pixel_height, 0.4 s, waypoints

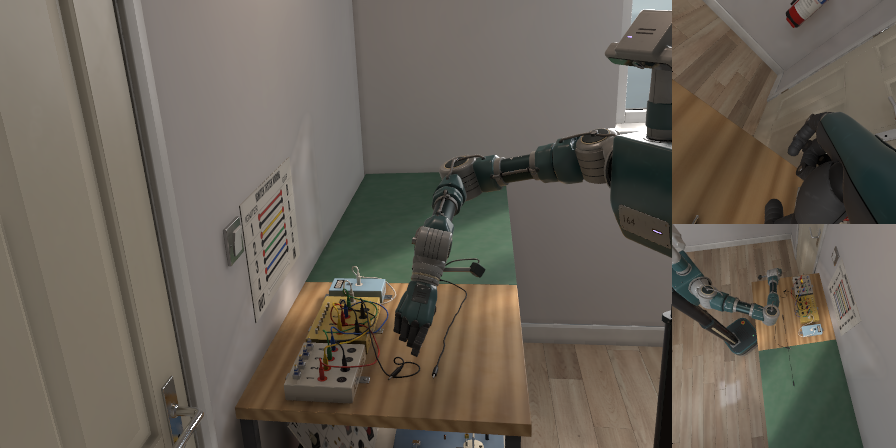R 112 743 1227, -18 98 5, -29 -1 -96, 31, tips 16 14 111, 16 77 108, 6 43 74, -10 40 66, -22 39 59. Base. Camera 851, -3 34 94, 100 8 0

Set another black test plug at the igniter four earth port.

R415344107497534492480t501515496i501489499m500501499r500500500l500500499 B500500500
